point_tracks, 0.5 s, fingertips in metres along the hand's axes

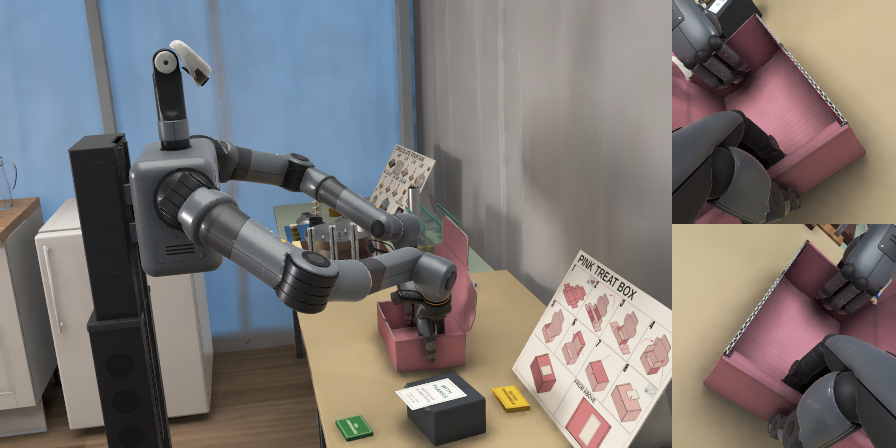R 209 289 1629, 10 99 8, -1 -8 100, 5, tips 17 36 122, 24 56 124, 6 59 123, -14 61 120. L 186 230 1848, 7 88 47, -19 -45 87, 5, tips 17 -37 124, 24 -58 124, 6 -59 125, -14 -60 121. Base. Camera 1562, -6 -96 -28
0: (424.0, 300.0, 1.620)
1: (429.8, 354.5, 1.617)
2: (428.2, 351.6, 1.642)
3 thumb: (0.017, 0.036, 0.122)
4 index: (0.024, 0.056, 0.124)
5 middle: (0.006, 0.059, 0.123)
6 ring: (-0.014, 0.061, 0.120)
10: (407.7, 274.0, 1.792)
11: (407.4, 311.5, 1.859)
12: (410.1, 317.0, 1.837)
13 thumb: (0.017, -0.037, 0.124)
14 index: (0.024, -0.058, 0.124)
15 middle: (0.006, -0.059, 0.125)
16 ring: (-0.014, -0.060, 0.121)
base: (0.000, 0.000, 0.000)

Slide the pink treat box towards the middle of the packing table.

0: (423.3, 299.6, 1.619)
1: (429.0, 353.9, 1.619)
2: (427.8, 351.6, 1.639)
3 thumb: (0.019, 0.050, 0.118)
4 index: (0.023, 0.045, 0.119)
5 middle: (0.006, 0.052, 0.120)
6 ring: (-0.014, 0.060, 0.120)
10: (407.2, 273.7, 1.791)
11: (407.2, 311.7, 1.857)
12: (409.4, 316.2, 1.839)
13 thumb: (0.021, -0.059, 0.115)
14 index: (0.023, -0.047, 0.120)
15 middle: (0.006, -0.051, 0.122)
16 ring: (-0.014, -0.056, 0.120)
base: (0.065, 0.000, 0.000)
